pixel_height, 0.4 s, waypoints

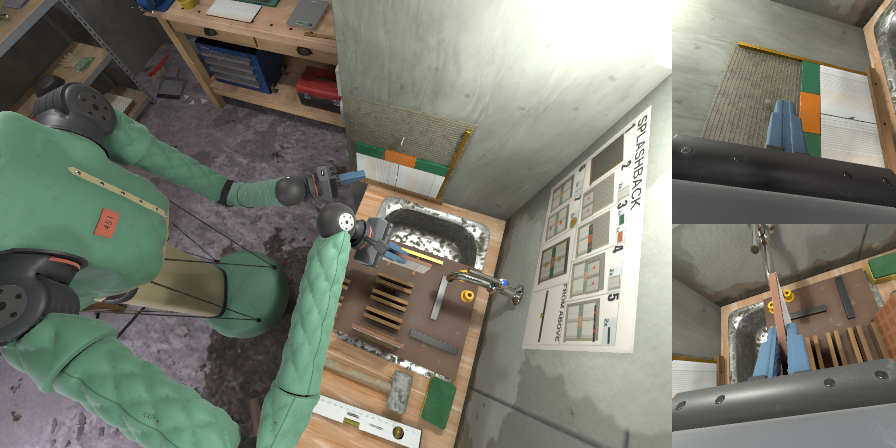R 88 743 200, 72 66 -20, -37 13 -92, 9. L -7 752 446, 97 4 22, -4 100 -1, 0. Base. Camera 1053, -10 93 37, 99 10 0

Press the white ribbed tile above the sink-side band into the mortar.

R416196377514500494491 L360174301500500500500 B500500500
